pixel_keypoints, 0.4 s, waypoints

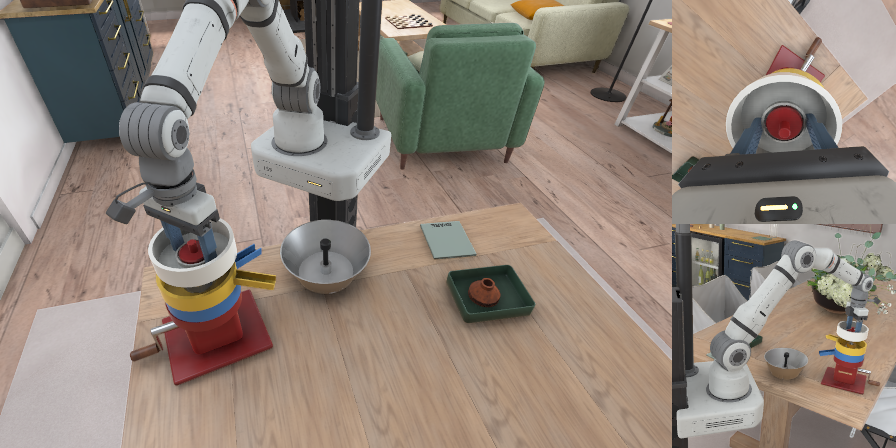R -241 44 703, 0 75 66, -88 -31 35, 62. Base. Camera 756, 0 -75 -66

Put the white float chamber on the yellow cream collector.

R337460522372553521339531518 B500500500
